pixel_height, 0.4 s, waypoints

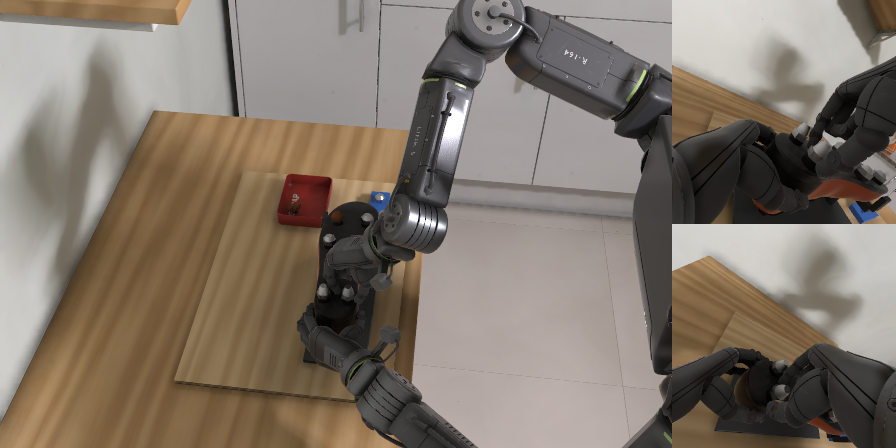R 15 966 884, 2 100 0, -86 1 51, 14, tips 13 21 104, 13 57 105, 6 38 52, -7 34 48, -18 34 43. L -1 1011 882, 14 26 96, 99 0 -15, 59, tips 12 -5 105, 17 -77 105, 3 -76 105, -11 -75 102, -23 -73 92. Base. Camera 1118, 0 68 73, 100 0 0

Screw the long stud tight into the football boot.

R347291152499386500501t500500500i500502500m499499508r500499505l500500505 L336312107500500500485t501469495i500516500m501510499r501505500l500499499 B500500500
